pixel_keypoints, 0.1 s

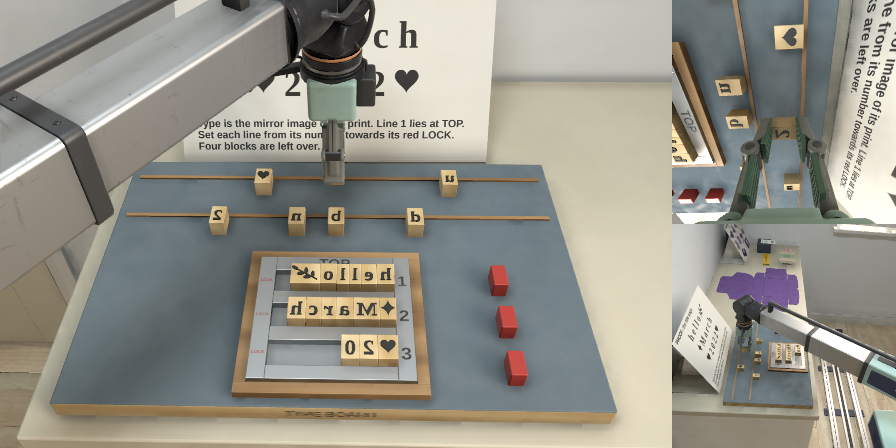R -2 -76 781, 1 70 72, 2 -72 70, 27. Camera 584, -1 -70 -72

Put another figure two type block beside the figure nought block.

R491303414493453426493419421
